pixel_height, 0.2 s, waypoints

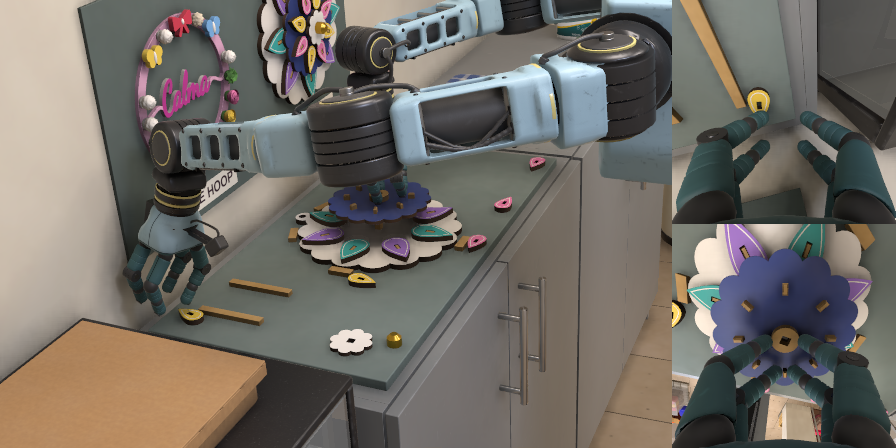R 26 657 1456, 9 100 -1, 13 -1 99, 25, tips 19 -19 132, 19 22 132, -19 11 129, -19 -10 129. L -293 685 1229, -27 96 0, -61 -17 -78, 31, tips 18 24 131, 19 -23 131, -19 -24 131, -19 24 131. Base. Camera 747, -4 44 90, 100 9 0

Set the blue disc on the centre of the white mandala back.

R386189089499496501485t500507498i500489497m500499500r500500500 L164293062500500500499t500499500i500500500m500500500r500500500 B500500500
